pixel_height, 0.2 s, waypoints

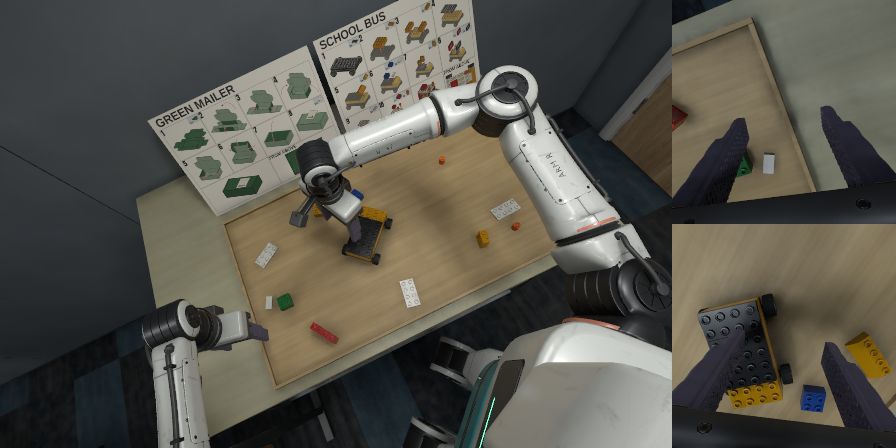R -111 715 313, 0 100 0, -74 0 67, 78. L -324 717 61, 0 100 0, -98 0 -22, 73. Base. Camera 811, -16 90 40, 98 17 0

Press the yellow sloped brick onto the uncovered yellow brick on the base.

R329210094500533501500 L244339094500499500500 B500500500
